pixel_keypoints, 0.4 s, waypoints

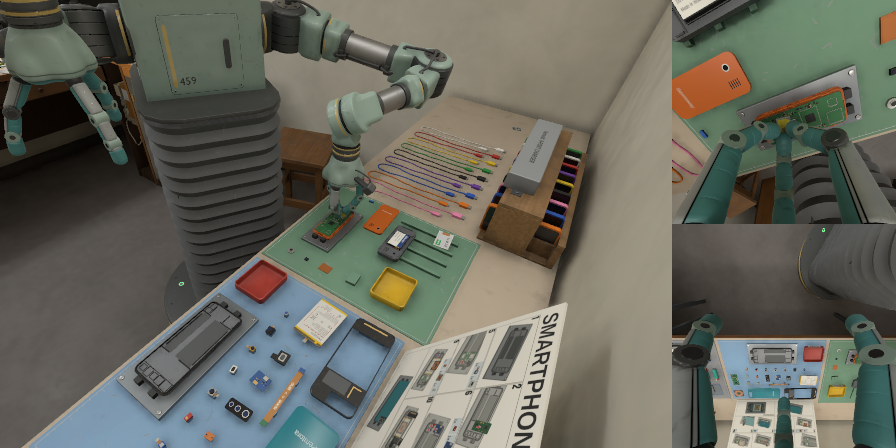R -368 -128 529, -6 76 65, 89 -25 37, 142, tips 0 -82 147, 71 41 147, -71 41 147. L 11 -35 871, -6 76 65, -43 57 -70, 4, tips 0 11 147, 8 -9 146, -6 -4 144. Base. Camera 584, 6 -76 -65

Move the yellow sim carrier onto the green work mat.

R213238500183382500310356500 L513402524507467527512464517t500495498i496506497m500500500 B500500500
